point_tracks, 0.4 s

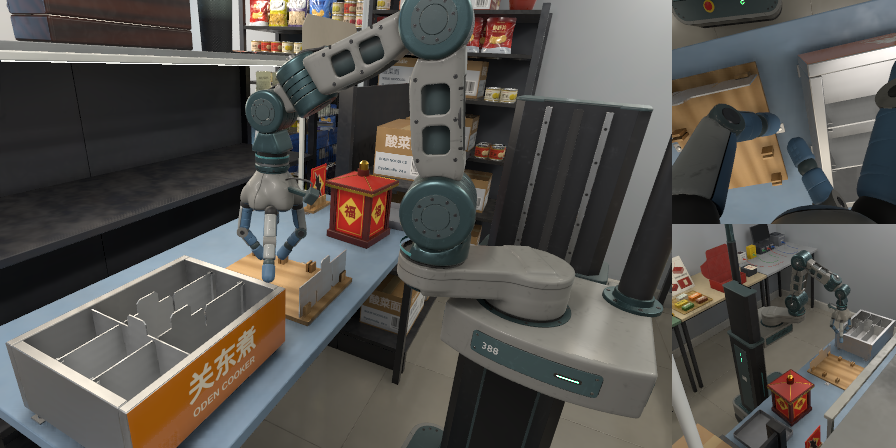R -123 51 786, -6 93 37, -99 -2 -11, 18, tips 0 -18 157, 124 0 138, 0 18 158, -124 0 138. Base. Camera 521, 5 -93 -37
0: (271.2, 189.8, 0.742)
1: (280.7, 250.1, 0.789)
2: (260.8, 249.8, 0.784)
3: (0.000, -0.018, 0.157)
4: (0.124, 0.000, 0.138)
5: (0.000, 0.018, 0.158)
6: (-0.124, 0.000, 0.138)
base: (0.000, 0.000, 0.000)

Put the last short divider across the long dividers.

0: (303.9, 184.8, 0.802)
1: (311.3, 242.1, 0.843)
2: (293.7, 239.7, 0.849)
3: (0.000, -0.019, 0.157)
6: (-0.123, 0.000, 0.139)
